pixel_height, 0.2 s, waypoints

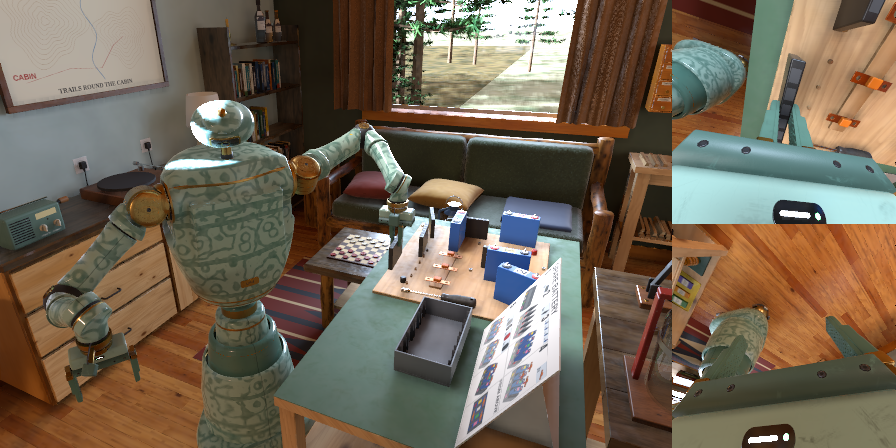R -539 752 787, -5 100 8, -86 0 -51, 110. L 190 685 1359, 0 100 0, 92 0 -38, 14. Base. Camera 802, -1 41 91, 100 2 0

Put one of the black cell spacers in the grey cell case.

R108384050 L398240133500488500486 B500500500
